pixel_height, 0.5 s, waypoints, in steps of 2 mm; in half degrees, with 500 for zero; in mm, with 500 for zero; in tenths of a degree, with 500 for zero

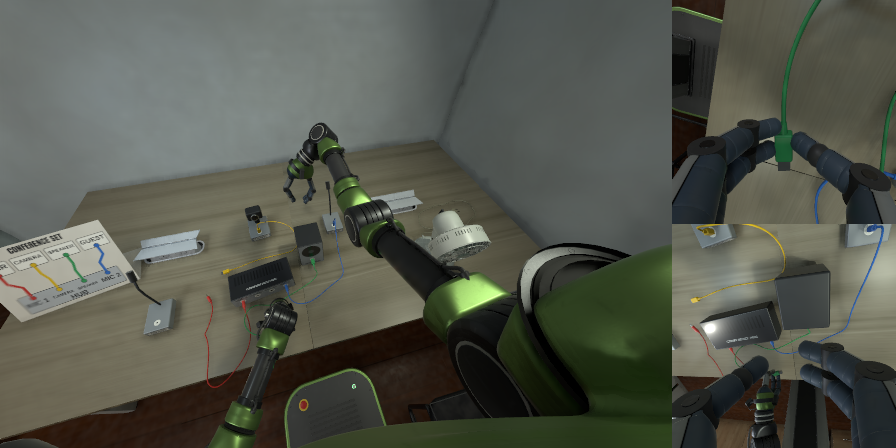R -136 593 601, -13 96 -24, 96 18 20, 26, tips 0 -22 146, 12 21 147, -12 21 146. L -183 895 240, 2 100 -4, -45 4 89, 9, tips 0 14 144, 12 -11 146, -12 -13 147. Base. Camera 1710, 0 78 63, 100 0 0

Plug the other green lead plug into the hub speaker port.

R299197559t500500499i500501501m500500500 L285321419500500500491t500491497i500507497m500508497 B500500500
